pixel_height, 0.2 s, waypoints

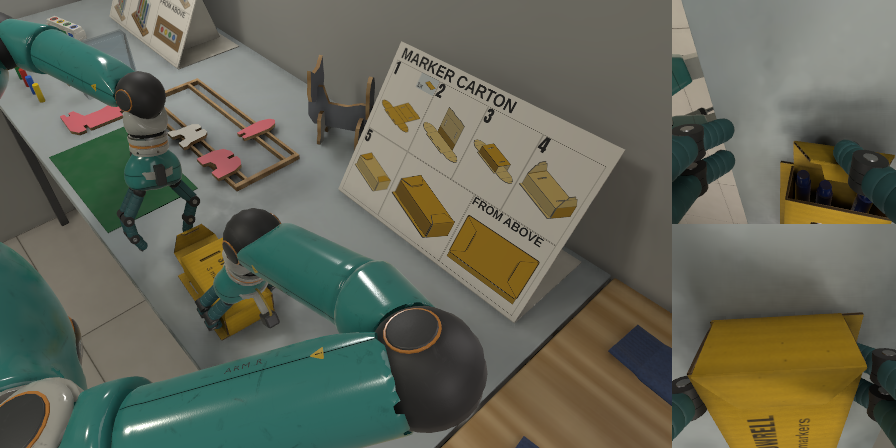R -158 685 512, -23 93 29, -80 -2 -59, 80, tips 0 -52 145, 12 46 147, -12 46 146. L -302 660 643, -1 95 -31, 81 18 55, 65, tips 0 42 146, 12 -41 147, -12 -41 147. Base. Camera 712, -1 71 71, 100 1 0

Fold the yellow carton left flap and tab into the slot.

R239301026500500500485t500518500i500484499m500486499 L164230068500500500501t500500500i500500500m500500500
